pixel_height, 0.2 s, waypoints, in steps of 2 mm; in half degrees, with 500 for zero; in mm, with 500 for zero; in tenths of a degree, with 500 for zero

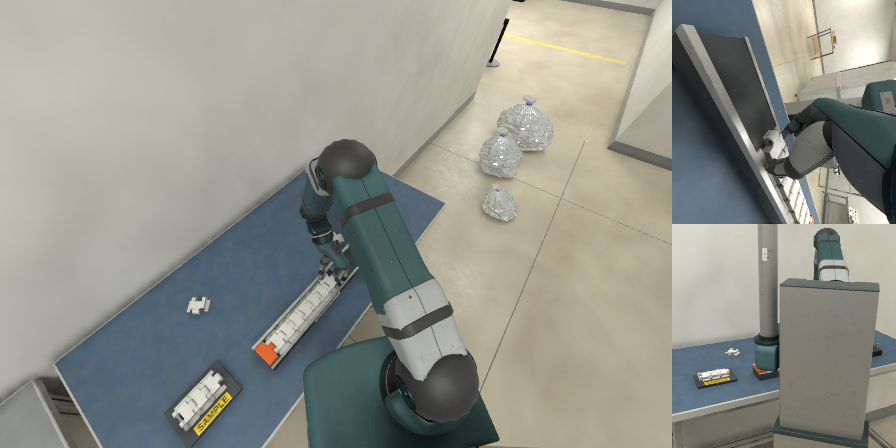R -18 802 396, -27 87 -40, 86 3 -51, 25, tips 15 19 124, 15 73 125, 6 45 62. Base. Camera 1713, 0 79 61, 100 0 0

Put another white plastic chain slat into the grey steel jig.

R329279458500500500506t500495500i500505500m500500500 B500500500
